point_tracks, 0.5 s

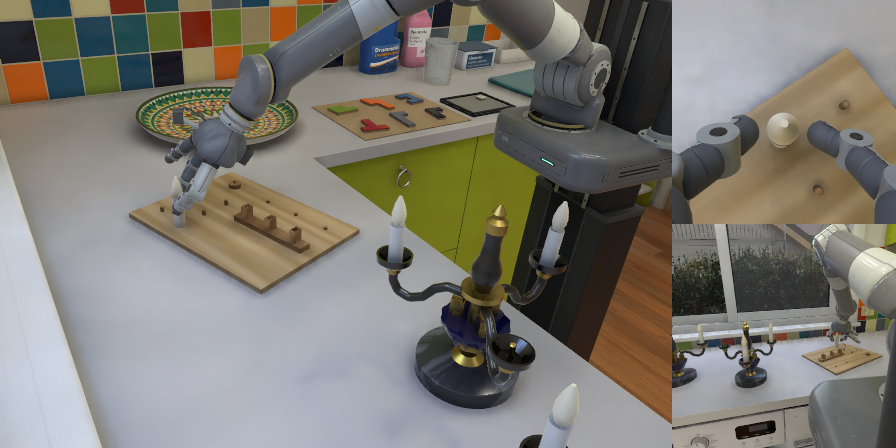R -298 -53 1123, -61 74 27, -24 -50 83, 35, tips 0 -31 175, 30 124 157, 0 28 178, -30 123 158. Camera 609, 5 -86 -50
0: (214.7, 146.9, 1.090)
1: (180.4, 202.3, 1.100)
2: (179.9, 189.2, 1.146)
3: (0.000, -0.031, 0.175)
4: (0.030, 0.124, 0.157)
5: (0.000, 0.028, 0.178)
6: (-0.030, 0.123, 0.158)

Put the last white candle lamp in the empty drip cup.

0: (214.3, 147.6, 1.091)
1: (179.7, 198.8, 1.114)
2: (179.5, 193.6, 1.132)
3: (0.000, -0.014, 0.173)
4: (0.030, 0.118, 0.162)
5: (0.000, 0.006, 0.173)
6: (-0.030, 0.118, 0.162)
